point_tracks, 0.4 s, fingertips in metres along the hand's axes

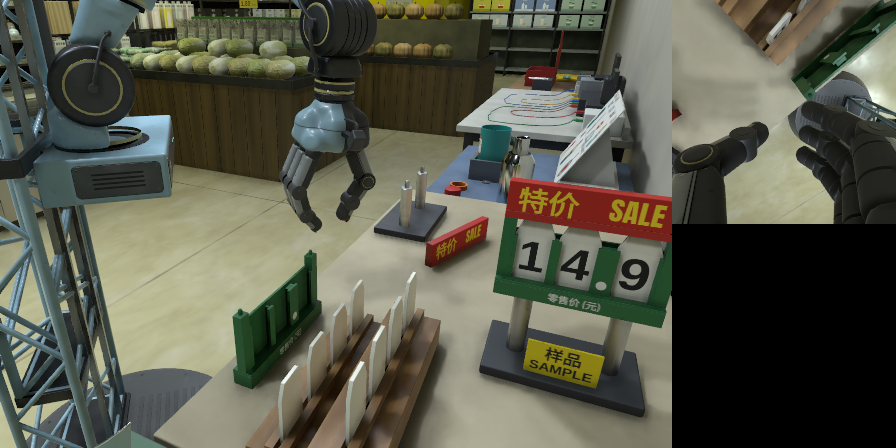R -15 -24 789, -7 91 40, -94 8 -33, 34, tips 0 -30 176, 30 28 178, 0 28 178, -30 27 178. Camera 466, 0 -92 -40
0: (330.3, 135.5, 0.741)
1: (341.3, 207.3, 0.798)
2: (309.6, 209.5, 0.781)
3 thumb: (0.000, -0.030, 0.176)
4 index: (0.030, 0.028, 0.178)
5 middle: (0.000, 0.028, 0.178)
6 ring: (-0.030, 0.027, 0.178)

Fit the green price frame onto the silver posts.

0: (292.5, 160.2, 0.656)
1: (305.7, 242.8, 0.701)
2: (271.5, 234.5, 0.715)
